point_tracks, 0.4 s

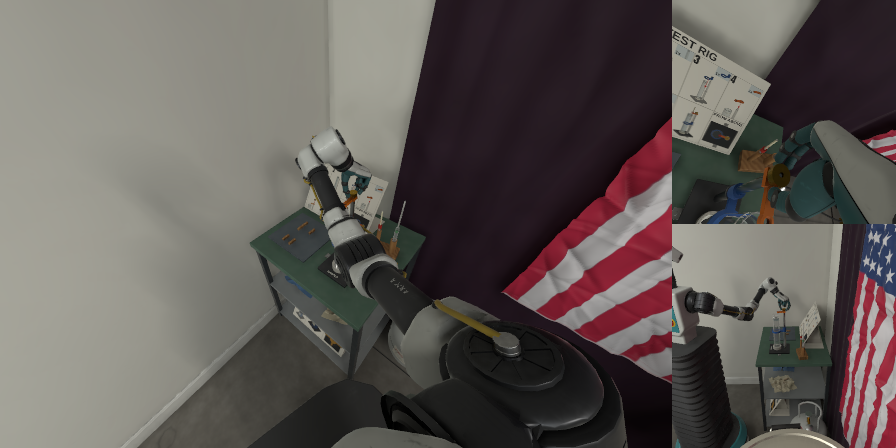R 60 -109 766, 0 74 67, 82 -39 43, 29, tips 14 24 124, 23 68 125, 6 68 125, -10 43 56, -22 42 51. Base. Head -33 42. Camera 799, 0 -74 -67
0: (354.6, 158.1, 0.685)
1: (346.8, 193.3, 0.755)
2: (358.0, 188.7, 0.776)
3: (0.014, 0.024, 0.124)
4: (0.023, 0.068, 0.125)
5: (0.006, 0.068, 0.125)
6: (-0.010, 0.043, 0.056)
7: (-0.022, 0.042, 0.051)
base: (0.000, 0.000, 0.000)
head: (-0.582, 0.733)

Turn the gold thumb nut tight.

0: (354.7, 158.2, 0.684)
1: (352.1, 195.4, 0.746)
2: (353.3, 187.1, 0.783)
3: (0.015, 0.023, 0.124)
4: (0.023, 0.069, 0.125)
5: (0.006, 0.069, 0.125)
6: (-0.010, 0.041, 0.062)
7: (-0.022, 0.040, 0.055)
